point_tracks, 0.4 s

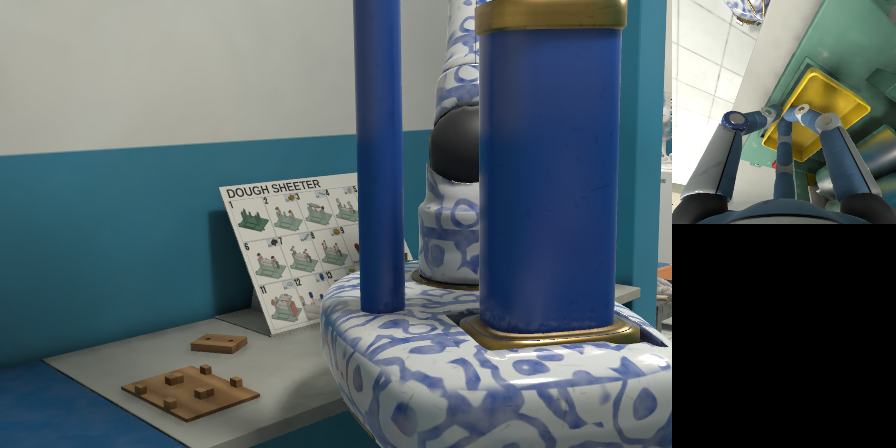R 229 162 1355, 3 98 18, -66 -11 74, 0, tips 0 -10 146, 6 4 145, -5 4 145. Base. Camera 407, -3 -99 -15
0: (463.6, 248.1, 1.333)
1: (468.1, 315.1, 1.347)
2: (459.3, 312.8, 1.362)
3: (0.000, -0.010, 0.146)
4: (0.006, 0.004, 0.145)
5: (-0.005, 0.004, 0.145)
base: (0.000, 0.000, 0.000)

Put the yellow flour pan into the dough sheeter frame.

0: (463.0, 244.1, 1.331)
1: (467.7, 311.3, 1.345)
2: (458.7, 309.0, 1.360)
3: (0.000, 0.001, 0.141)
4: (-0.006, -0.003, 0.137)
5: (0.006, -0.003, 0.138)
